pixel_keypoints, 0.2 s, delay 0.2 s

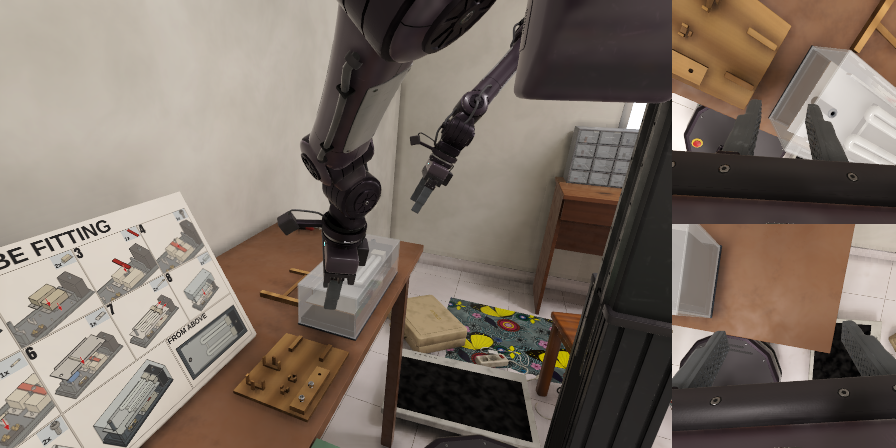R 219 -60 1038, -44 83 36, 16 -32 93, 104. L -10 118 659, -16 81 57, -5 -58 81, 40. Base. Camera 454, 2 -94 -35

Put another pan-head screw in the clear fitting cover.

R604407507581473509580455508 L497533465485605451493635468 B500500500
